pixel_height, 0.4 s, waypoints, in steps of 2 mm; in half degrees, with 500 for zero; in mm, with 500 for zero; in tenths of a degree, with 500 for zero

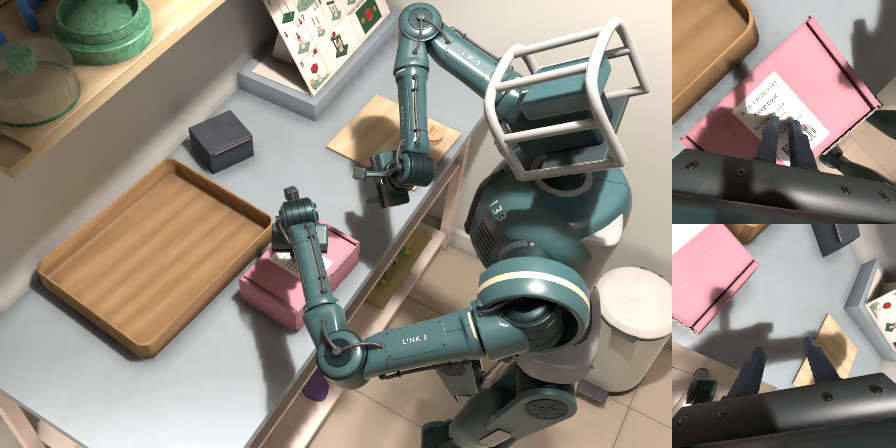R 92 1281 1151, -38 79 49, -23 -59 78, 50. L -55 1342 1009, -1 96 28, 100 1 -1, 14. Base. Camera 2290, 1 77 63, 100 -1 0

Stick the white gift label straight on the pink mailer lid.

R369186505500500500500 L312264471500500500500 B500500500
